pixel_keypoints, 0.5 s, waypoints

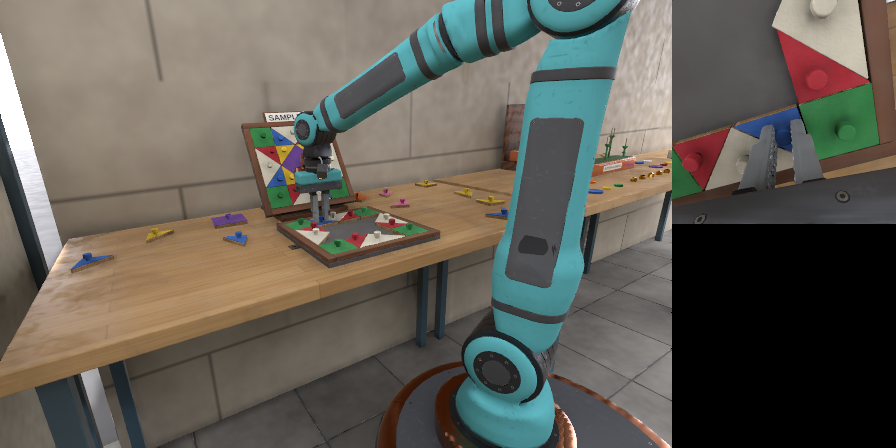R -40 -18 922, 5 95 29, -92 16 -37, 15. Camera 286, -4 -95 -29

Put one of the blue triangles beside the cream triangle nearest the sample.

R481419500492486502476490498
